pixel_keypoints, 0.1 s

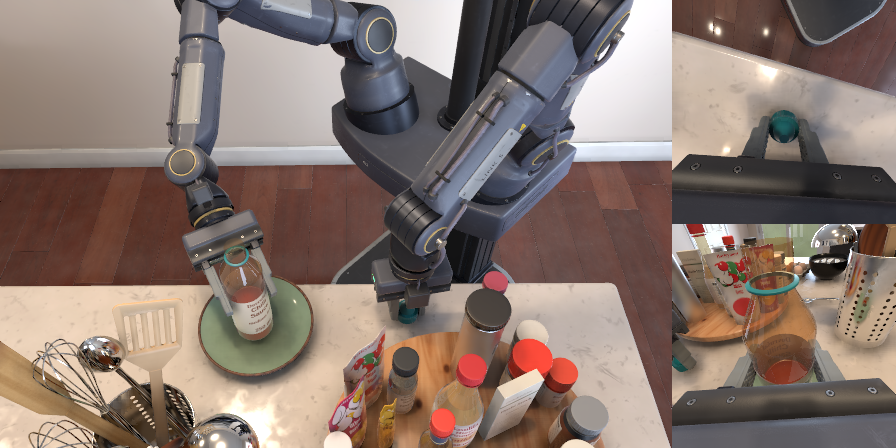R -127 107 860, 44 86 -27, -89 38 -26, 58. L 114 137 947, 3 63 78, 99 -15 8, 33. Camera 850, -3 -63 -78

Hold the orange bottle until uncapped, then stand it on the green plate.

R382509510436598509390629511 L575566506575627504563630507
